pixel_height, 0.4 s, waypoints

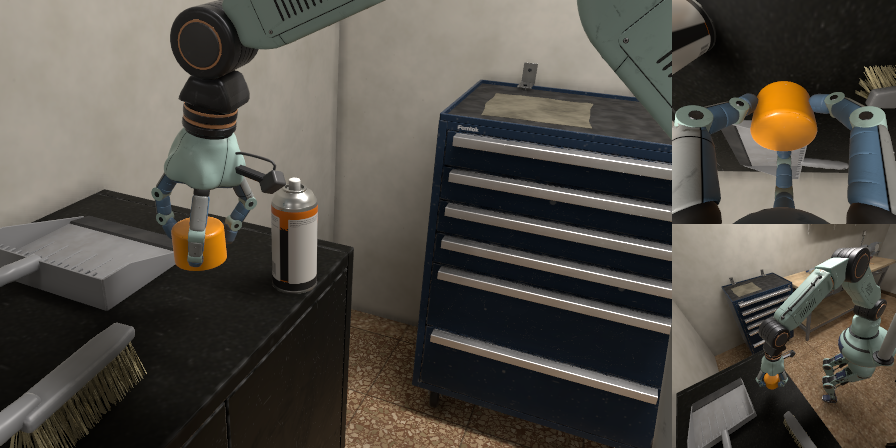R -161 350 685, -16 98 8, -81 -8 -59, 59, tips 0 -38 146, 32 19 146, -33 19 146. Camera 462, 1 43 90, 100 -3 0

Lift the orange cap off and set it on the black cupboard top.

R196287044500500500486t500530488i464479479m537478480
